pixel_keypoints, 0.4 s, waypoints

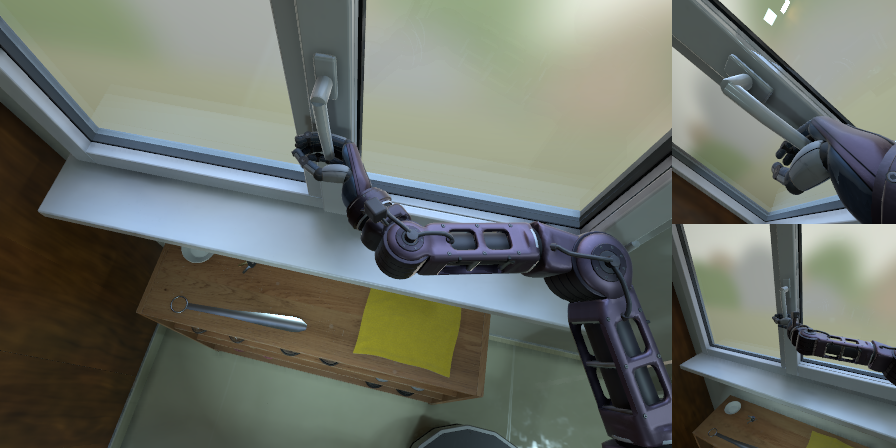R -52 -104 605, -95 -28 11, 30 -87 38, 7, tips 15 33 101, 17 53 105, 3 52 104, -11 51 101, -23 53 91. Camera 2023, -4 -41 -91

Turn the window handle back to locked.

R555441529475436558479419553t501519492i500485494m500491497r501496499l500496500
